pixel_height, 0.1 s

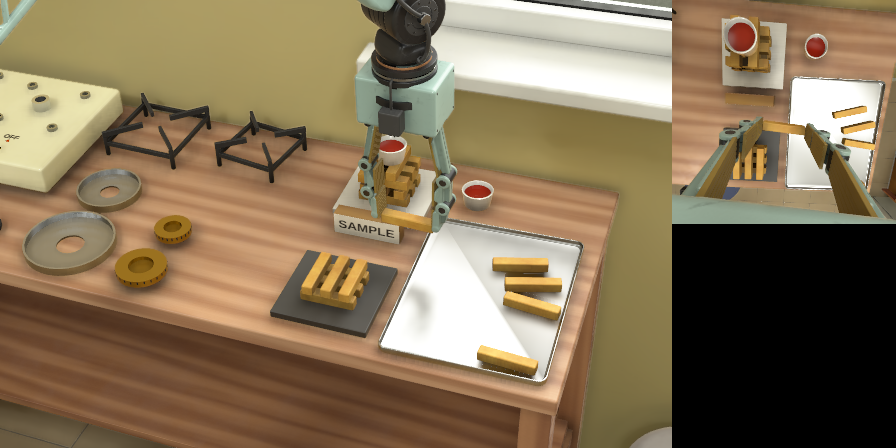R 64 1023 1330, 2 100 1, 91 -1 -42, 83. Base. Camera 1131, -3 62 78, 100 4 0

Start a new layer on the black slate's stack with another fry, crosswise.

R374216109499496503499 B500500500
